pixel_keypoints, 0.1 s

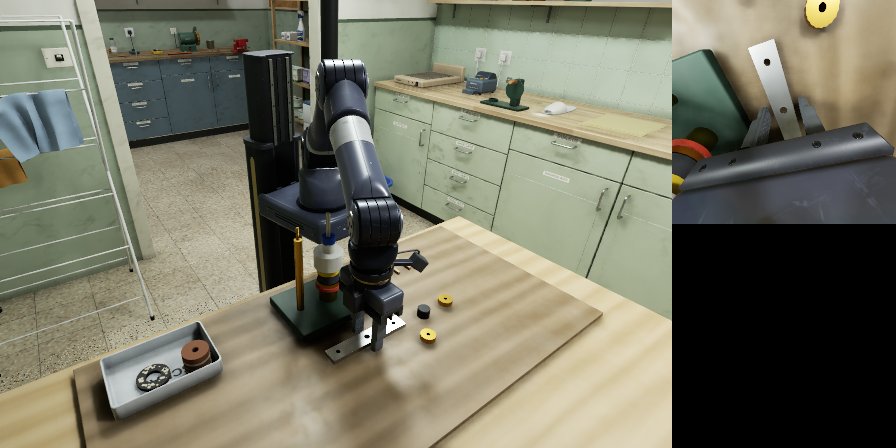R 55 193 716, -1 88 48, 57 40 -71, 42. Base. Camera 1360, 1 -88 -48

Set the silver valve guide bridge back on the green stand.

R535580500524653489537673512 B500500500
